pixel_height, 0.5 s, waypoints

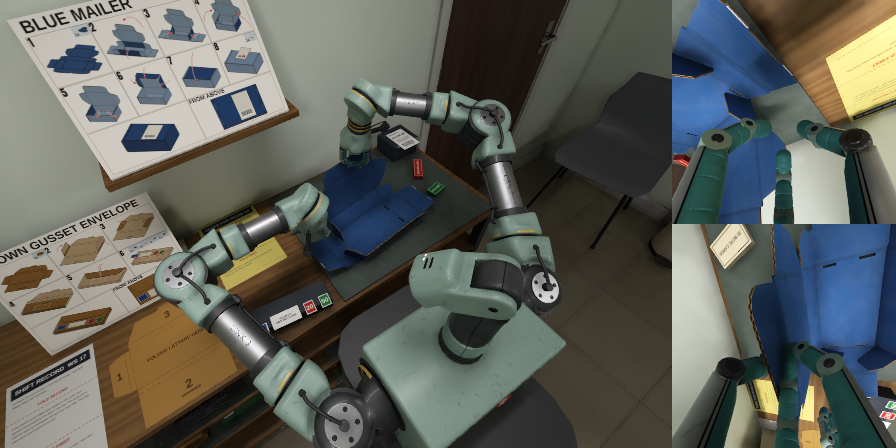R 4 628 751, -15 97 20, -6 20 -98, 6, tips 0 -10 146, 14 -4 146, 8 2 140. L -118 713 588, -10 87 48, -89 13 -43, 33, tips 0 25 146, 21 -12 146, -21 -12 146. Base. Camera 862, -5 77 64, 100 6 0

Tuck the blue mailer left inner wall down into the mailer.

R350162234500500500537t501528480i458487464m522481471 L333219132478484484501t500500500i500500500m500500500 B500500500
